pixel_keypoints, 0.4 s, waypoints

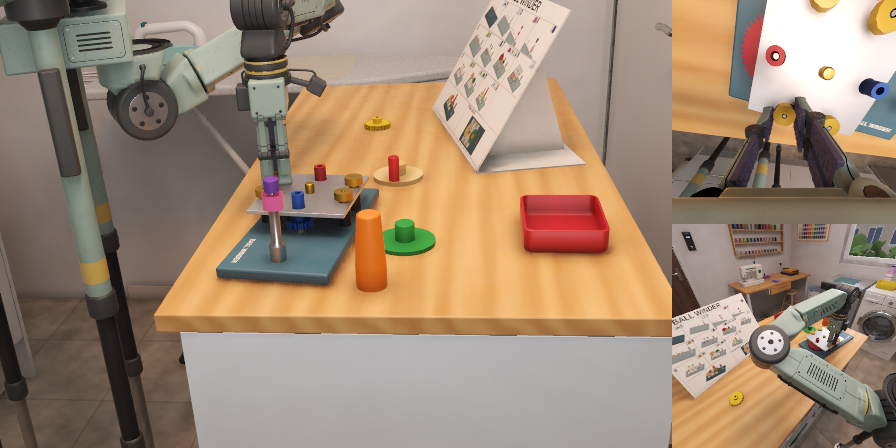R -91 -83 1208, 7 91 40, 3 40 -92, 26. Base. Camera 473, -6 -92 -40

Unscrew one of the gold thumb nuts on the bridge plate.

R432304499428413499454425500 B500500500
